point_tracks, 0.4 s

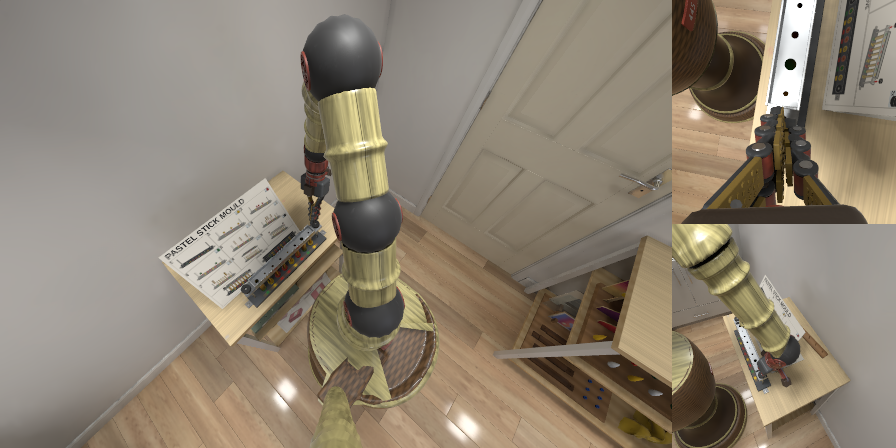R -88 -25 928, -11 75 65, -86 -39 31, 0. Base. Camera 1751, 0 -50 -86
0: (313.7, 190.4, 0.850)
1: (314.3, 217.6, 0.925)
2: (310.0, 215.6, 0.931)
base: (0.000, 0.000, 0.000)

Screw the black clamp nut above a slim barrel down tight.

0: (311.2, 198.7, 0.833)
1: (321.7, 217.6, 0.935)
2: (306.2, 217.5, 0.936)
